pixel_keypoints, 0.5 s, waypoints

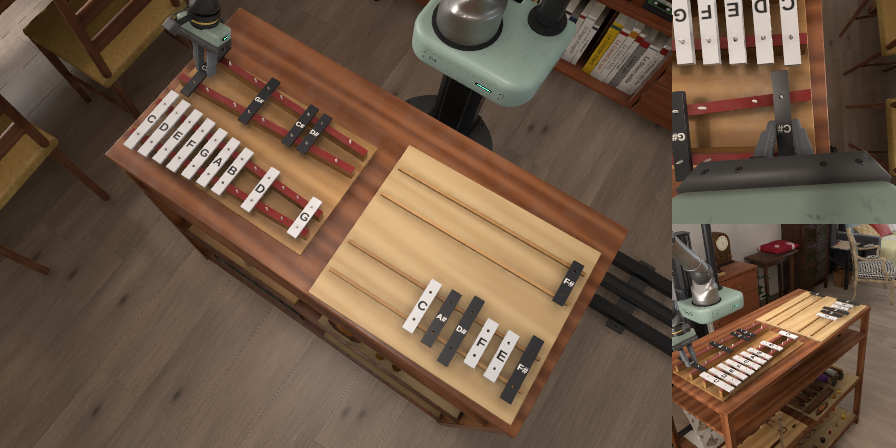R -298 -358 1226, -16 59 79, -83 -52 21, 22. Base. Camera 1942, -2 -33 -94

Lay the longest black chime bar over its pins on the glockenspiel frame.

R368196500380274499360257501 B500500500
